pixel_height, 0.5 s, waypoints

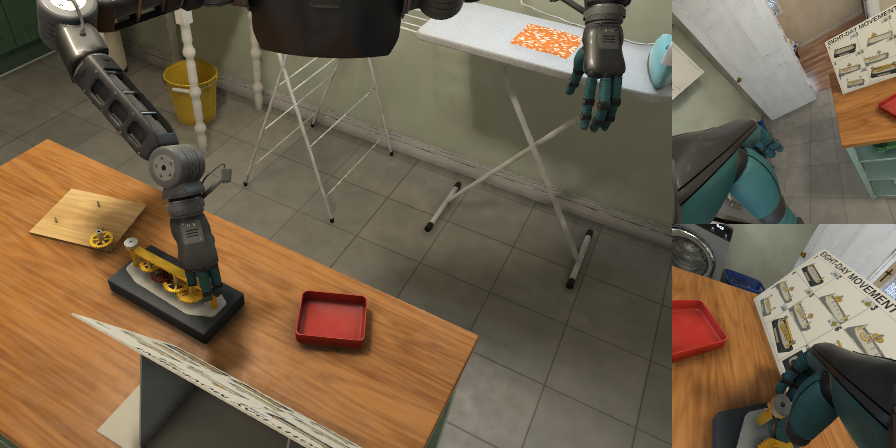R -205 802 698, 0 100 1, 31 1 -95, 29, tips 15 25 124, 24 69 125, 6 69 125, -10 41 59. L 452 528 895, 0 100 0, 3 0 100, 96, tips 15 12 123, 21 -106 124, 4 -106 125, -13 -107 122. Base. Camera 906, 2 68 73, 100 -3 0

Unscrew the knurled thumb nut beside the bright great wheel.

R209282103499614500501t500499500i500500500m500501501r500499506 L579105377500500500500 B500500500
